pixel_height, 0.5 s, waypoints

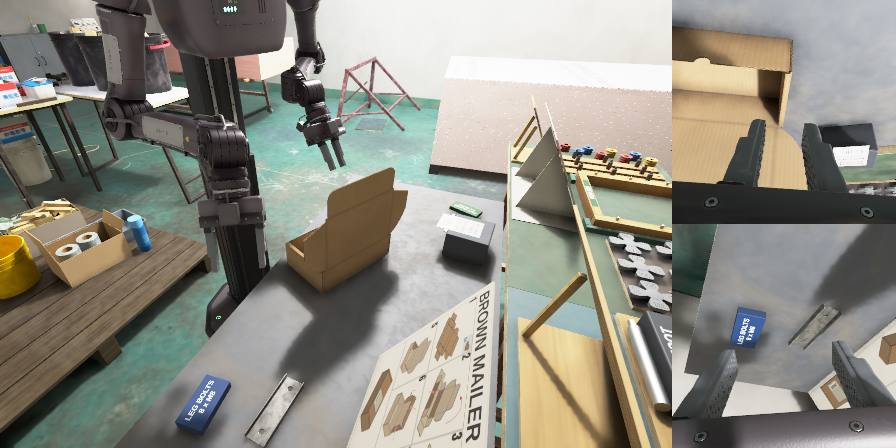R -180 413 480, 8 89 -45, 99 -2 12, 74. L 3 401 896, 36 84 -41, 74 0 67, 28. Base. Camera 605, 0 56 83, 100 0 0

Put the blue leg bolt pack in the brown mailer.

R227267207502517501500 L336163204500500500500 B500500500
